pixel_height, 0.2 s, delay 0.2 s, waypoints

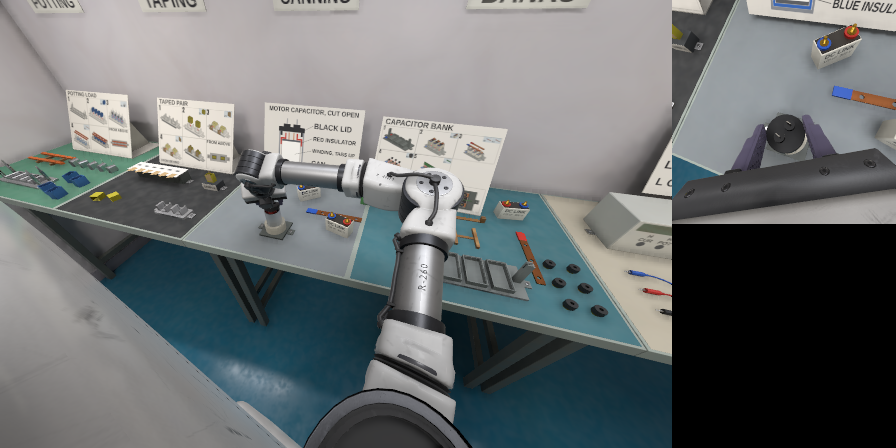R -205 422 566, -12 82 56, 98 -1 21, 50. Base. Camera 535, 0 67 74, 100 0 0

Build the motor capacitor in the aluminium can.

R270202110505500502485 B501500500
